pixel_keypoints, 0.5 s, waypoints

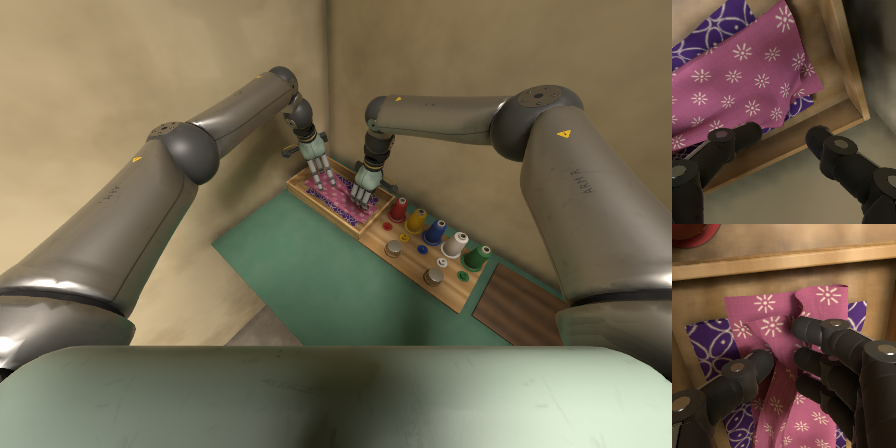R 98 -81 768, -7 60 80, -66 57 -49, 13, tips 0 -17 144, 23 14 146, 0 14 147, -23 14 146. L -59 -216 801, 17 31 94, -30 -89 35, 30, tips 0 24 145, 23 -103 129, 0 -23 147, -23 -103 129. Base. Head 0 56. Camera 1460, 0 -56 -83

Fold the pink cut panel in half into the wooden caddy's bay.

R536430530531467525524475516t500500500i500500500m500500500r500500500 L473376500481398502485419498t500500500i500500500m500500500r500500500 B500500500
